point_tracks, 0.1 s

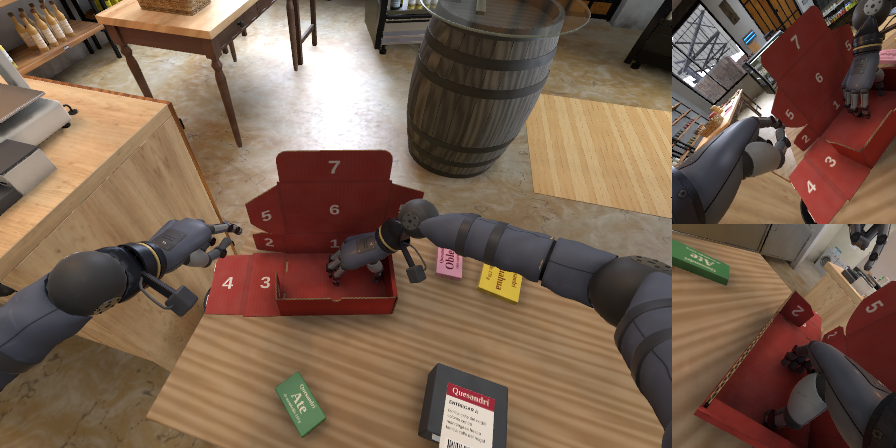R 44 124 744, -2 61 79, -100 3 -5, 71, tips 15 3 124, 21 89 126, 4 89 125, -13 90 122, -27 91 108. L -216 63 588, 9 42 90, -34 86 -37, 0, tips 33 -79 95, 29 -110 121, 6 -40 64, -9 -38 59, -22 -37 54. Base. Head 0 52. Camera 1480, 0 -61 -79
0: (358.6, 248.8, 0.649)
1: (374.6, 277.4, 0.746)
2: (334.4, 278.8, 0.742)
3: (0.015, 0.003, 0.124)
4: (0.021, 0.089, 0.126)
5: (0.004, 0.089, 0.125)
6: (-0.013, 0.090, 0.122)
7: (-0.027, 0.091, 0.108)
10: (179.7, 231.7, 0.479)
11: (211.5, 263.2, 0.584)
12: (216.9, 253.1, 0.592)
13: (0.033, -0.079, 0.095)
14: (0.029, -0.110, 0.121)
15: (0.006, -0.040, 0.064)
16: (-0.009, -0.038, 0.059)
17: (-0.022, -0.037, 0.054)
base: (0.000, 0.000, 0.000)
head: (-0.001, 0.909)

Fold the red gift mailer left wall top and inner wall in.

0: (359.2, 253.1, 0.660)
1: (374.5, 280.7, 0.756)
2: (335.6, 282.2, 0.752)
3: (0.015, 0.004, 0.124)
5: (0.004, 0.089, 0.126)
6: (-0.013, 0.089, 0.121)
7: (-0.027, 0.092, 0.109)
10: (191.8, 231.4, 0.497)
11: (220.6, 262.0, 0.602)
12: (225.7, 252.2, 0.610)
13: (0.033, -0.078, 0.095)
14: (0.029, -0.111, 0.121)
15: (0.006, -0.039, 0.065)
16: (-0.010, -0.038, 0.059)
17: (-0.022, -0.038, 0.054)
head: (0.002, 0.908)
